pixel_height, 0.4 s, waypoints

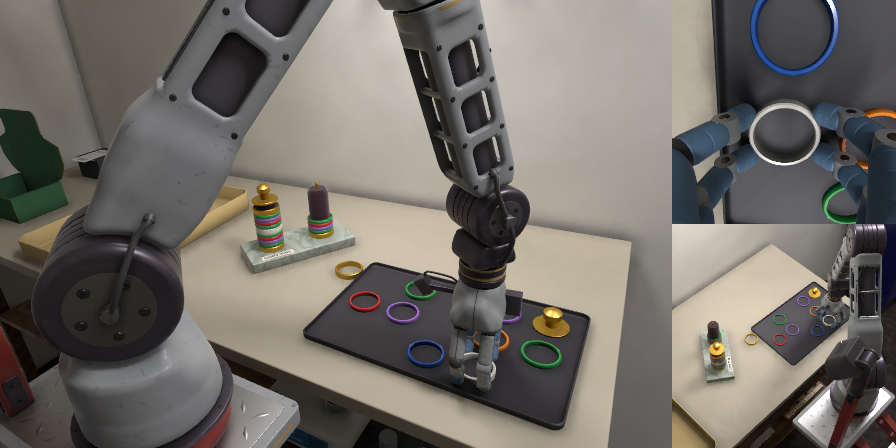R 167 505 540, 0 100 0, 42 0 91, 43, tips 19 -29 146, 18 30 146, -18 30 146, -18 -29 146. Base. Camera 524, -3 44 90, 100 7 0

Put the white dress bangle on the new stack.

R475355034499500500485t500503499i500496499m500496499r500503499 B500500500
